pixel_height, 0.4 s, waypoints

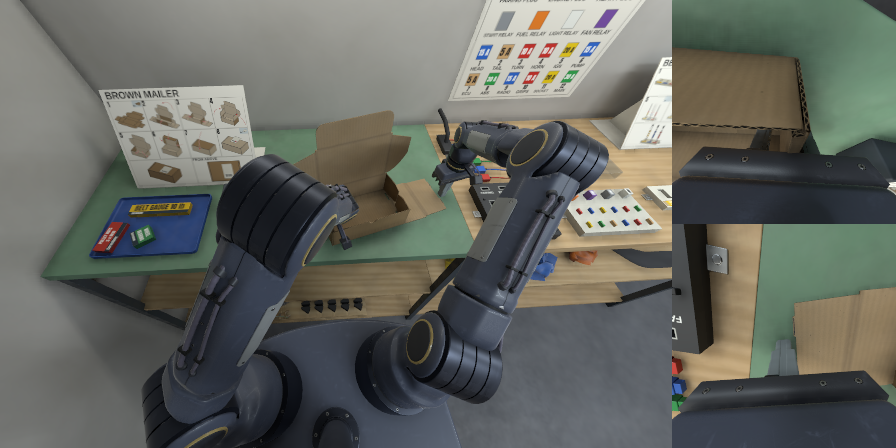R 358 639 557, 0 100 -1, -94 0 -33, 0. L -33 628 438, -18 88 44, -94 -3 -33, 31. Base. Head -9 56. Camera 652, 0 83 56, 100 0 0

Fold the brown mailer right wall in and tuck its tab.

R438192013500500500501 L324219017501500501500 B500500500 E499500
